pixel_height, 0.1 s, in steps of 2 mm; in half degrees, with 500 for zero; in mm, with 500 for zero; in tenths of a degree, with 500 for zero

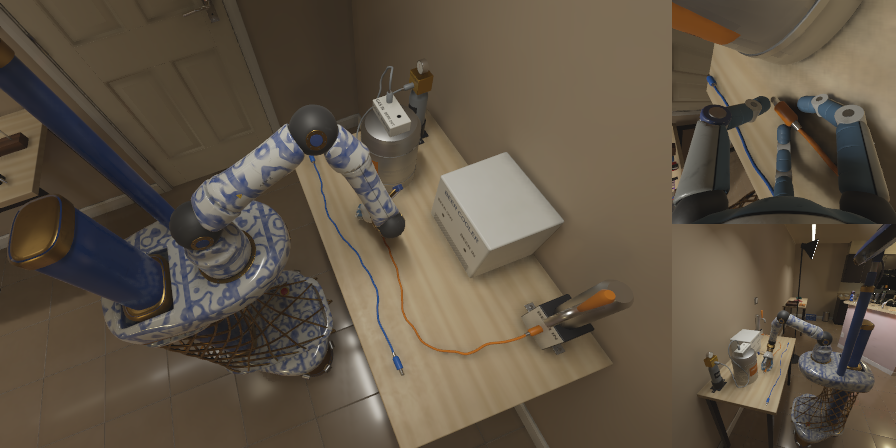R 1 918 587, -22 66 72, 19 75 -63, 37, tips 0 -26 146, 23 13 146, -22 13 147. Base. Camera 1760, -10 87 48, 99 11 0

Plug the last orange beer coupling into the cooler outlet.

R366200421500500500498t500503500i500501501m502499500 B500500500
